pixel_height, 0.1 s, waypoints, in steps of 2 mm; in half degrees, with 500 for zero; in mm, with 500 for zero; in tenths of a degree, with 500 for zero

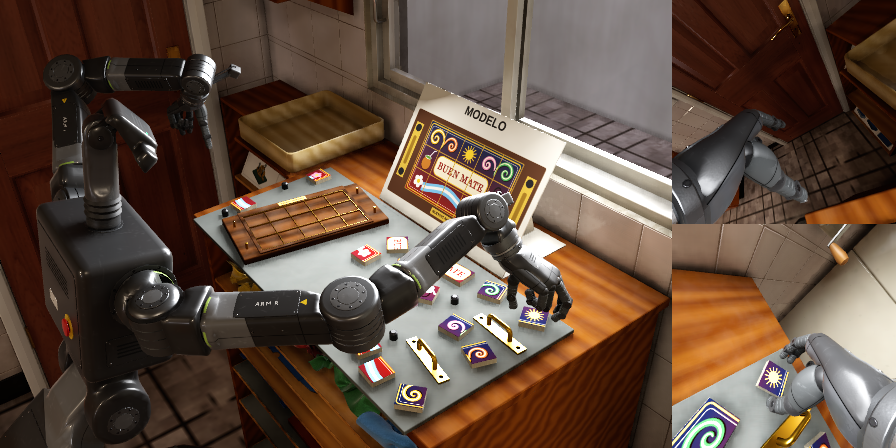R 312 886 1040, 0 100 0, 91 0 -42, 63, tips 15 8 124, 24 86 126, 6 86 125, -10 40 66, -22 39 60. L -398 777 1626, 0 100 0, 62 0 -78, 96, tips 15 12 123, 23 -103 125, 6 -107 126, -10 -40 66, -21 -39 60. Base. Camera 1811, -4 54 84, 100 7 0

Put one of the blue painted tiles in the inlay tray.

R534311457500500500498t500502500i500498500m500498500r500500500l500500500 L196136517500501500500t500501500i501497500m500501500r500500501l500500500 B500501500
